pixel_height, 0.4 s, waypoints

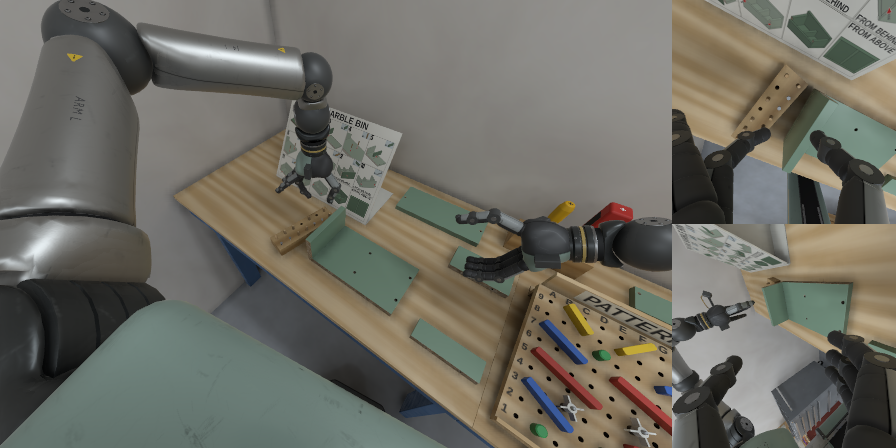R 268 409 284, -79 50 35, 35 84 -42, 97, tips 0 -58 145, 23 57 147, 0 57 147, -23 57 147. L -56 479 499, -2 100 1, 96 2 -28, 45, tips 0 40 145, 23 -103 129, 0 -23 146, -23 -103 129. Base. Camera 637, 0 77 64, 100 0 0

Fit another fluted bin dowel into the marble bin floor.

R468243229500500500501t500499500i500500500m500500500r500500500 L310195147500484499479t500483500i500500500m500505500r500500500 B500500500
